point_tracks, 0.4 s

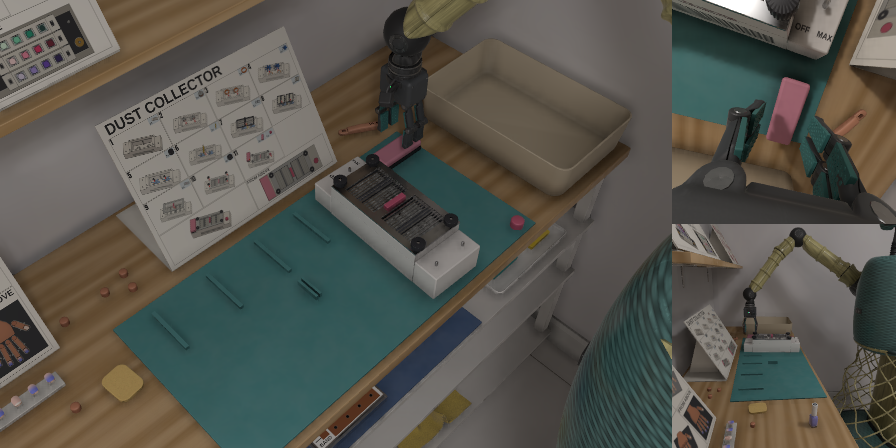R 131 -195 1536, 1 66 75, -67 -55 49, 57. Base. Camera 1124, 0 -65 -76
0: (402.8, 79.9, 1.446)
1: (413.1, 136.6, 1.517)
2: (386.0, 117.9, 1.555)
base: (0.000, 0.000, 0.000)

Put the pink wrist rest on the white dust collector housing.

0: (401.5, 89.3, 1.462)
1: (411.6, 144.8, 1.534)
2: (384.7, 126.0, 1.572)
